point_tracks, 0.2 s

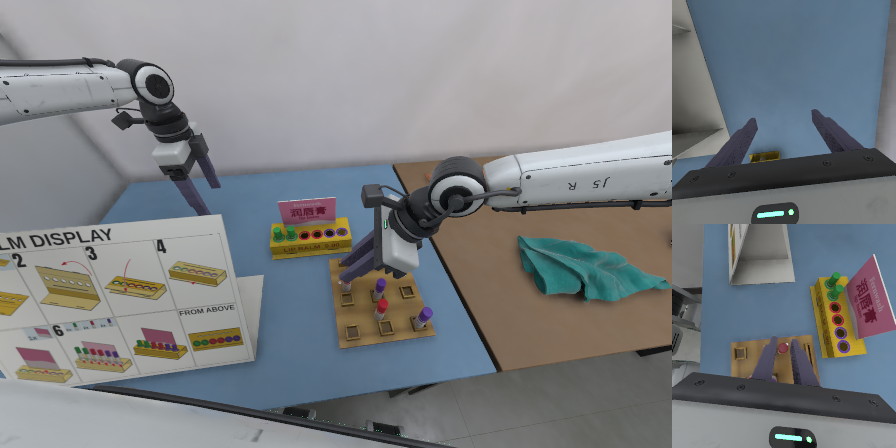R 24 92 459, -49 54 69, 12 -74 66, 25. L -322 -67 571, -1 66 75, -13 -75 65, 102. Base. Head 8 48. Camera 498, 0 -67 -74
0: (384.3, 239.2, 0.377)
1: (345.7, 277.6, 0.444)
2: (347.5, 258.4, 0.474)
10: (185.5, 155.0, 0.481)
11: (214.0, 181.9, 0.611)
12: (202.7, 214.0, 0.531)
base: (0.000, 0.000, 0.000)
head: (0.141, 0.838)

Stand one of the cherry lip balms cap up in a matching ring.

0: (382.5, 246.3, 0.392)
1: (345.4, 282.3, 0.459)
2: (347.2, 263.5, 0.489)
10: (185.5, 155.0, 0.481)
11: (214.1, 181.9, 0.611)
12: (202.7, 214.0, 0.531)
head: (0.139, 0.836)
